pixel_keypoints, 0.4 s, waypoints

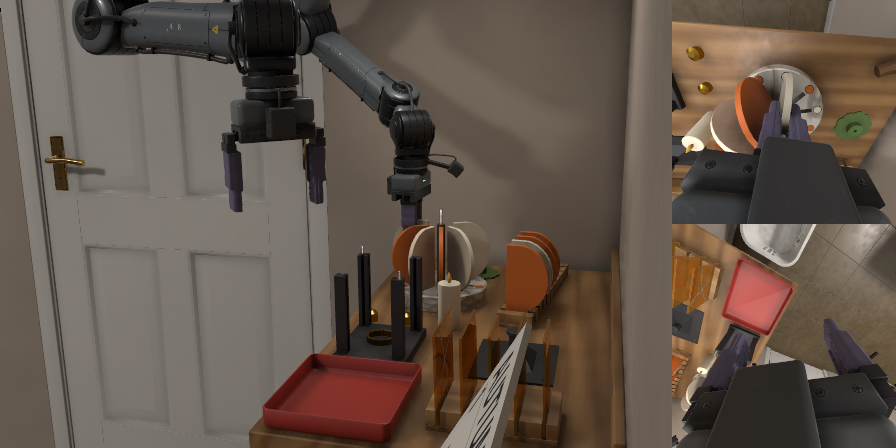R -75 -34 990, 3 97 23, -94 11 -33, 94. L 151 18 1563, 3 97 23, 43 -22 88, 12. Base. Camera 1310, -3 -97 -23

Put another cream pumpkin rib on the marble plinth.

R435315500 L574428501576515498573518504
